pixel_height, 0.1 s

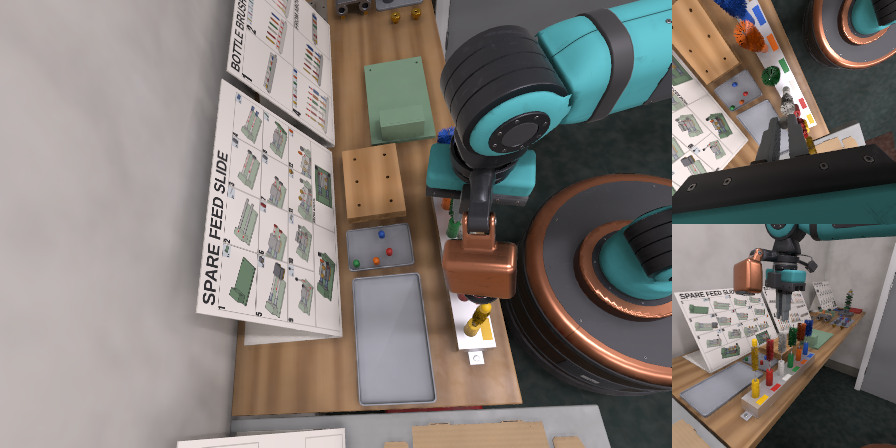R 92 495 245, 0 100 0, 97 0 -22, 12. Camera 731, -16 89 44, 98 18 0

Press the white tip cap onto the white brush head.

R470215224500500500488
